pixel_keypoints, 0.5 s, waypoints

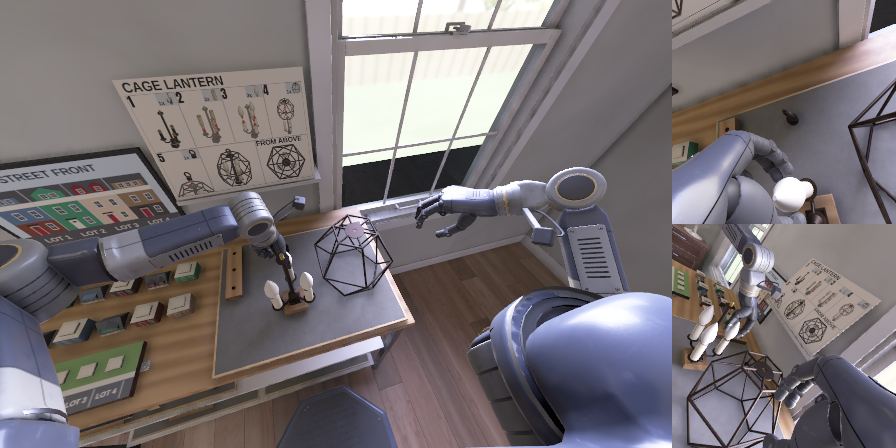R 222 8 525, -32 53 79, -86 -51 0, 36, tips 15 21 124, 23 72 125, 6 72 125, -10 40 66, -21 39 59. L -144 99 628, 29 79 54, 50 35 -79, 40, tips 15 -19 125, 24 -74 125, 7 -74 125, -10 -40 66, -22 -39 60. Base. Camera 706, 0 -68 -74

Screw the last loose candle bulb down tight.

R633456501602512501584496501t500500500i500500500m500500500r500500500l500500499 L422519455455551524441553476t500494500i500505500m500504500r500500499l500500500 B500500500
